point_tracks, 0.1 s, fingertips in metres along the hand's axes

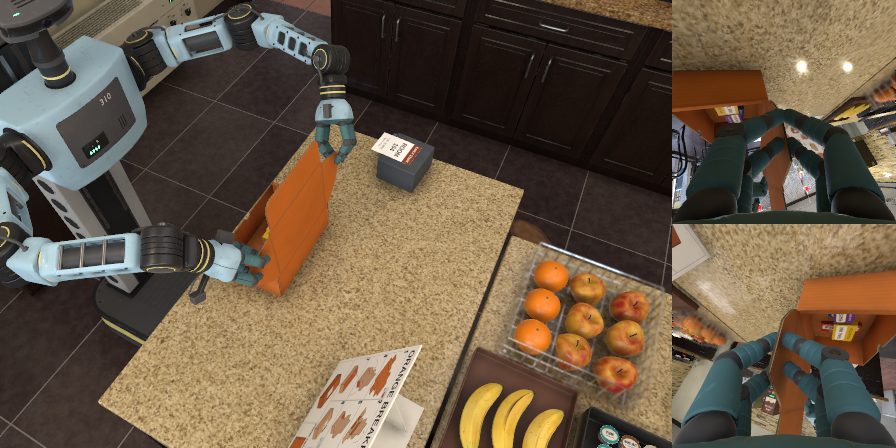R -153 82 983, 59 18 78, -70 -37 61, 0, tips 19 -8 130, 19 5 130, -19 5 130, -19 -8 130. L 1 -155 1166, 6 98 19, 93 1 -36, 0, tips 18 5 129, 19 -5 130, -19 -6 131, -19 8 131. Base. Camera 1883, -1 -60 -80
0: (209.5, 256.6, 0.888)
1: (260.6, 266.5, 0.976)
2: (254.5, 262.3, 0.989)
3 thumb: (0.019, -0.008, 0.130)
4 index: (0.019, 0.005, 0.130)
5 middle: (-0.019, 0.005, 0.130)
6 ring: (-0.019, -0.008, 0.130)
10: (332.4, 104.5, 1.143)
11: (339.5, 156.7, 1.162)
12: (331.6, 157.0, 1.170)
13 thumb: (0.018, 0.005, 0.129)
14 index: (0.019, -0.005, 0.130)
15 middle: (-0.019, -0.006, 0.131)
16 ring: (-0.019, 0.008, 0.131)
base: (0.000, 0.000, 0.000)

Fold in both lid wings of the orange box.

0: (203.8, 247.0, 0.902)
1: (256.5, 264.8, 0.980)
2: (252.0, 259.4, 0.994)
3 thumb: (0.019, 0.018, 0.113)
4 index: (0.019, -0.032, 0.100)
5 middle: (-0.019, -0.031, 0.101)
6 ring: (-0.019, 0.030, 0.100)
10: (331.6, 104.6, 1.144)
11: (339.4, 156.7, 1.163)
12: (331.2, 157.1, 1.171)
13 thumb: (0.018, 0.008, 0.130)
14 index: (0.019, -0.007, 0.129)
15 middle: (-0.019, -0.001, 0.129)
16 ring: (-0.019, 0.002, 0.129)
